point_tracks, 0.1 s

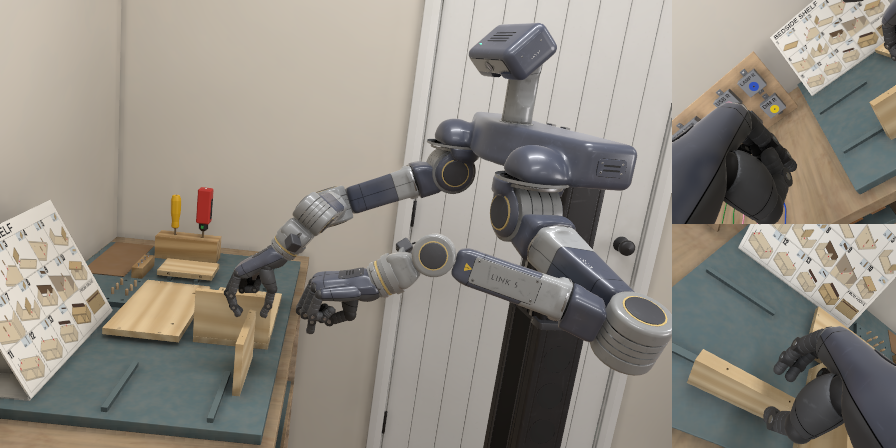R -172 174 1312, -8 98 20, -99 -9 4, 36, tips 15 21 124, 24 72 125, 6 72 125, -10 40 66, -21 39 60. L -39 171 1063, -43 86 28, 90 43 7, 0, tips 21 -44 80, 18 -48 125, 6 -44 74, -10 -40 66, -22 -39 60. Base. Camera 678, 10 -96 -25
0: (253.2, 251.9, 1.287)
1: (263.6, 310.4, 1.310)
2: (236.5, 307.7, 1.313)
3: (0.015, 0.021, 0.124)
4: (0.024, 0.072, 0.125)
5: (0.006, 0.072, 0.125)
6: (-0.010, 0.040, 0.066)
7: (-0.021, 0.039, 0.060)
10: (343.3, 265.9, 1.029)
11: (316.8, 329.6, 1.063)
12: (305.8, 324.5, 1.062)
13: (0.021, -0.044, 0.080)
14: (0.018, -0.048, 0.125)
15: (0.006, -0.044, 0.074)
16: (-0.010, -0.040, 0.066)
17: (-0.022, -0.039, 0.060)
base: (0.000, 0.000, 0.000)

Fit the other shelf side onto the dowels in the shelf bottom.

0: (251.1, 258.8, 1.280)
1: (260.7, 316.8, 1.308)
2: (233.4, 313.9, 1.309)
10: (356.9, 266.9, 1.013)
11: (325.3, 329.5, 1.048)
12: (314.7, 323.2, 1.048)
14: (0.017, -0.048, 0.124)
15: (0.006, -0.044, 0.075)
